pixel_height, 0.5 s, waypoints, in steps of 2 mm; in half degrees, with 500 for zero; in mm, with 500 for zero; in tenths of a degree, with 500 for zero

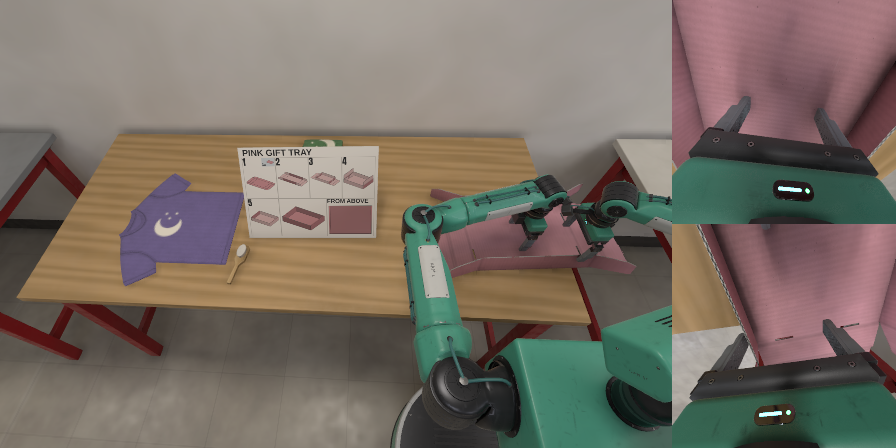R 682 918 573, 1 100 6, 0 -6 100, 110. L 548 963 630, 0 100 0, 1 0 -100, 95. Base. Camera 1777, -3 81 58, 100 4 0

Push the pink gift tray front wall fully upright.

R566234420500501500500 L515236399500500500501 B500500500
